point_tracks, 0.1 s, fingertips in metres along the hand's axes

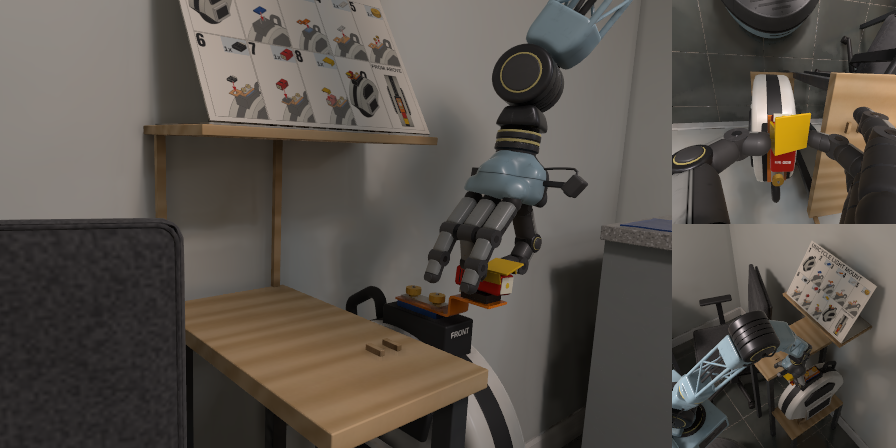R 225 74 730, -16 99 5, -77 -9 -63, 40, tips 0 -27 150, 30 96 175, 0 37 163, -30 96 176. Base. Camera 1059, 3 -99 -15
0: (507.9, 191.4, 0.724)
1: (505.1, 275.4, 0.749)
2: (480.8, 274.4, 0.711)
3 thumb: (0.000, -0.027, 0.150)
4 index: (0.030, 0.096, 0.175)
5 middle: (0.000, 0.037, 0.163)
6 ring: (-0.030, 0.096, 0.176)
base: (0.000, 0.000, 0.000)

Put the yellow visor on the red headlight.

0: (507.1, 193.4, 0.725)
1: (508.5, 277.6, 0.757)
2: (475.1, 276.1, 0.705)
3 thumb: (0.000, -0.046, 0.166)
4 index: (0.030, 0.114, 0.165)
5 middle: (0.000, 0.041, 0.167)
6 ring: (-0.030, 0.117, 0.164)
